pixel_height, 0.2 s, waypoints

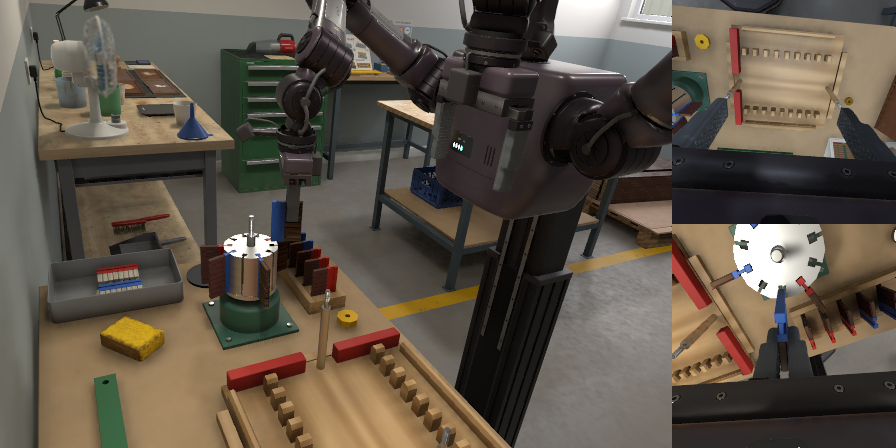R -47 377 831, 0 100 -1, -16 0 99, 7. L 184 185 600, 0 100 0, 46 0 -89, 110. Base. Camera 609, 4 43 90, 100 -9 0

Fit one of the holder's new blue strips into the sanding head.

R290217223500500500493 L468163424 B500500500
